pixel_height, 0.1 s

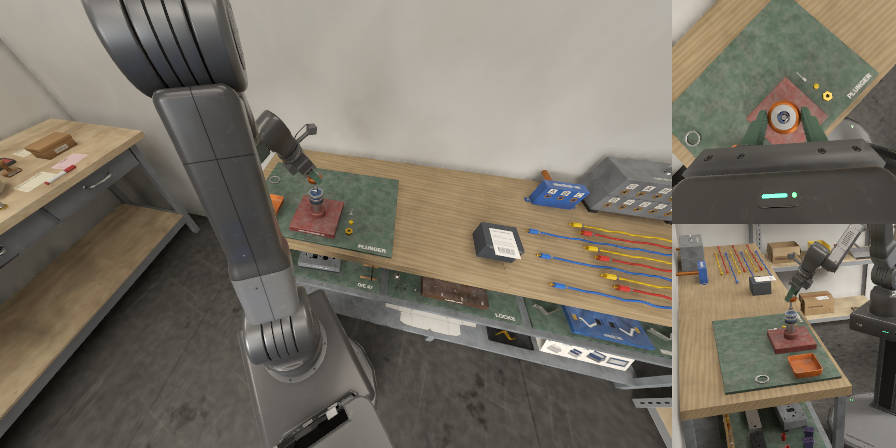R -74 482 604, 41 87 28, 57 0 -82, 47. Base. Camera 708, 0 77 63, 100 0 0

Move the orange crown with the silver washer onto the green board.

R311166260500500500495 B500500500
